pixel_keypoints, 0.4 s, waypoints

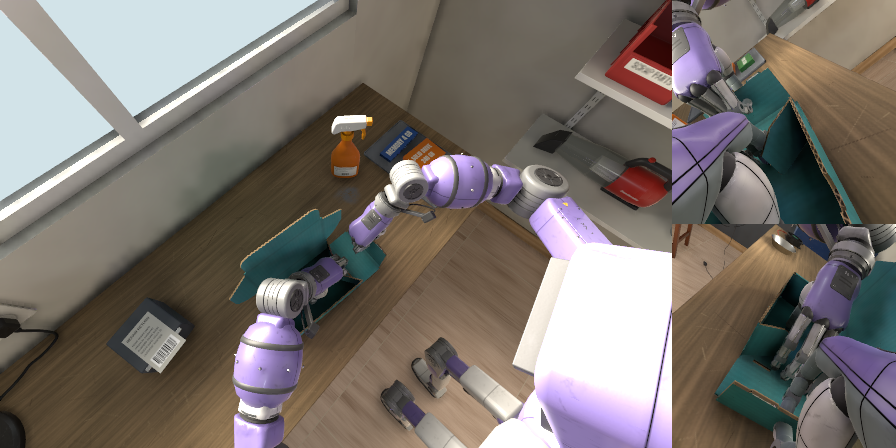R 76 55 784, -1 40 91, -80 54 -25, 0, tips 17 32 108, 20 47 106, 6 43 65, -10 42 57. L -18 154 764, 0 38 93, -72 64 -27, 96, tips 15 10 122, 21 -97 126, 4 -107 125, -12 -107 122. Base. Camera 1577, 1 -40 -92

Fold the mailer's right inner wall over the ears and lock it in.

R532498466530523471524529471t502513490i503485488m500501499r500500500 L492573515477611513506570511t499498501i500503501m499502500r500500500 B500500500
